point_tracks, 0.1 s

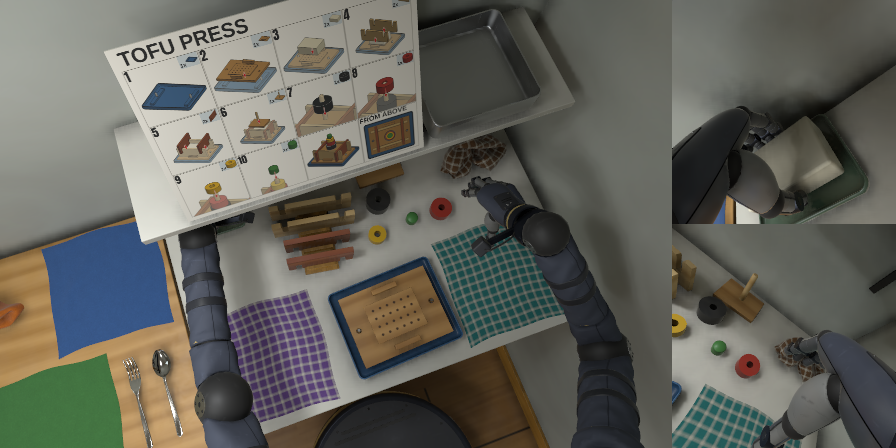R 295 -16 1060, -1 30 95, -33 -90 28, 96, tips 15 -12 123, 21 106 124, 4 106 125, -13 107 122, -28 104 102. L -294 -31 1207, -4 21 98, 33 92 -19, 63, tips 15 -10 125, 21 -89 126, 4 -88 125, -13 -89 121, -27 -91 109. Base. Camera 1180, 1 -30 -96
0: (496.0, 195.1, 0.945)
1: (489.8, 241.1, 1.043)
2: (466.8, 190.5, 1.076)
3: (0.015, -0.012, 0.123)
4: (0.021, 0.106, 0.124)
5: (0.004, 0.106, 0.125)
6: (-0.013, 0.107, 0.122)
7: (-0.028, 0.104, 0.102)
10: (198.1, 196.0, 1.090)
11: (214.6, 226.1, 1.199)
12: (204.6, 193.4, 1.215)
13: (0.015, -0.010, 0.125)
14: (0.021, -0.089, 0.126)
15: (0.004, -0.088, 0.125)
16: (-0.013, -0.089, 0.121)
17: (-0.027, -0.091, 0.109)
base: (0.000, 0.000, 0.000)

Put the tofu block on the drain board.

0: (496.1, 195.4, 0.944)
1: (490.0, 241.3, 1.043)
2: (466.9, 190.7, 1.075)
10: (198.0, 195.8, 1.089)
11: (213.6, 223.2, 1.199)
12: (205.3, 195.9, 1.212)
13: (0.014, -0.015, 0.125)
14: (0.021, -0.090, 0.126)
15: (0.004, -0.084, 0.125)
16: (-0.013, -0.088, 0.121)
